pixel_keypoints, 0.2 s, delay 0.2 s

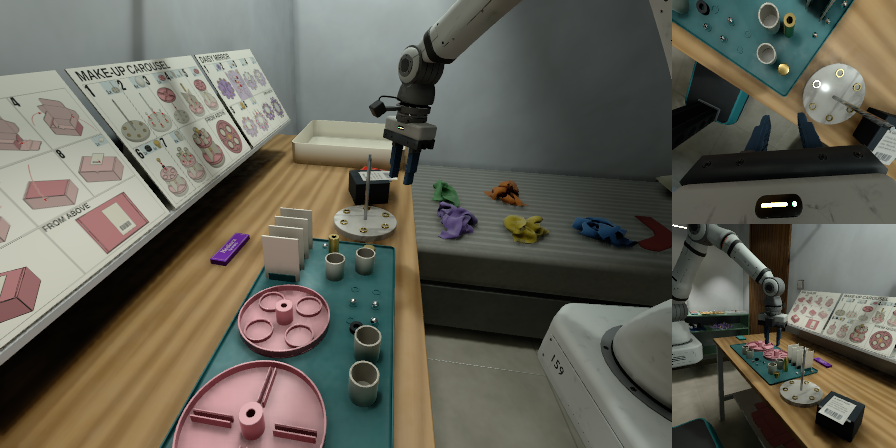R 146 -109 757, -8 88 46, -51 -43 74, 38. Camera 483, 2 -87 -50

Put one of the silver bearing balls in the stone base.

R521388554522468557507459533
